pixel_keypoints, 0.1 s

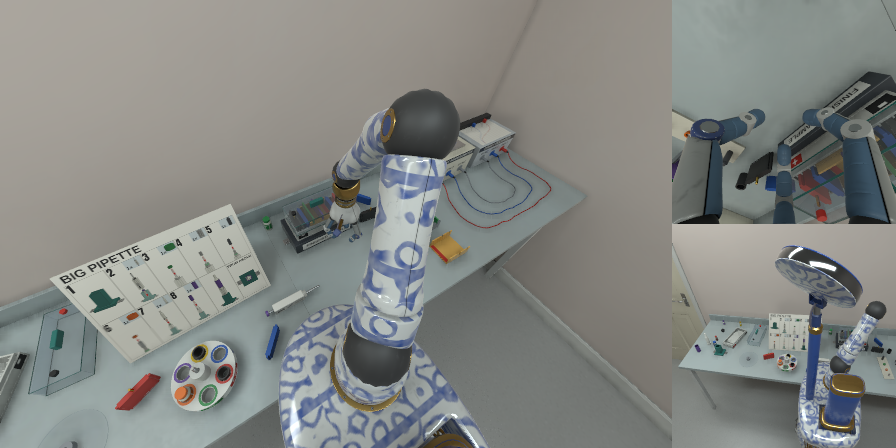R 27 28 845, 0 62 78, -71 -55 44, 50, tips 0 -33 147, 28 16 146, -28 17 146. Base. Camera 1597, 0 -62 -78

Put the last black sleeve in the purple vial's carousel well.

R520460534525504534513489529t500500500i500500500m501499500 B500500500
